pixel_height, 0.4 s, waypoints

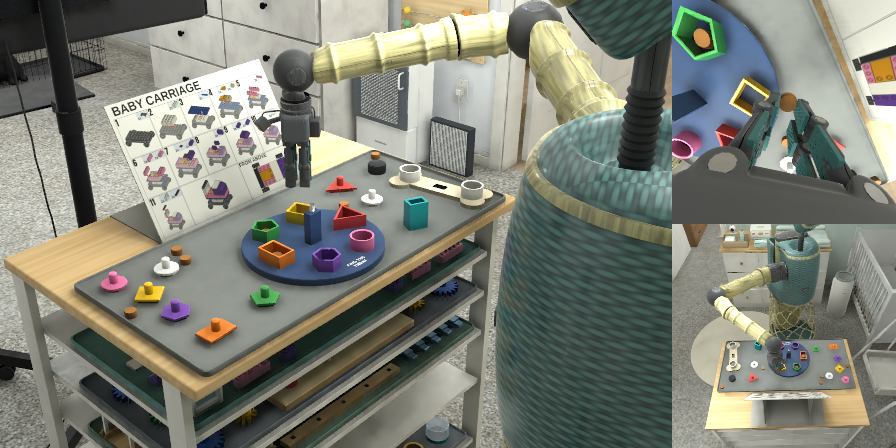R -92 771 1664, 0 100 0, 7 0 100, 21. Base. Camera 871, -1 47 88, 100 2 0

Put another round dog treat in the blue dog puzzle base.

R307195078499500500497 B500500500
